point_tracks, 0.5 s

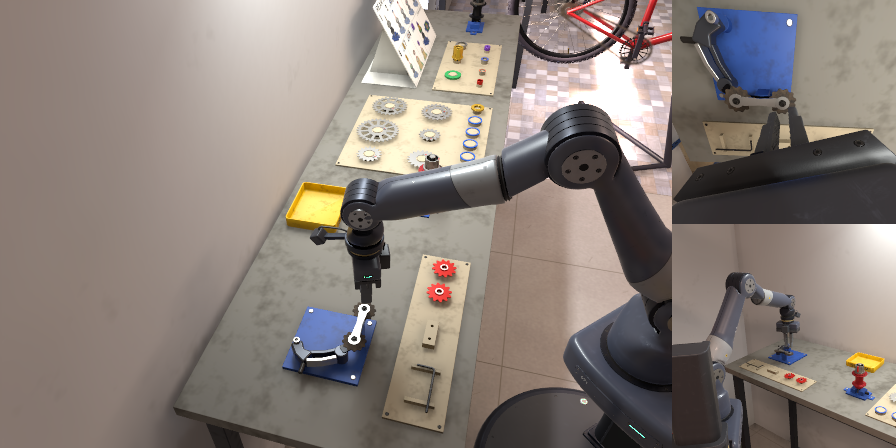R 58 132 1069, 5 74 67, -6 -67 74, 16. Base. Camera 929, -4 -74 -67
0: (363.7, 247.4, 0.988)
1: (365.7, 298.3, 1.055)
2: (363.8, 284.2, 1.082)
base: (0.000, 0.000, 0.000)

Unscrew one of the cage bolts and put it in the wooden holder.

0: (362.2, 259.4, 1.005)
1: (364.3, 308.6, 1.073)
2: (362.5, 294.5, 1.099)
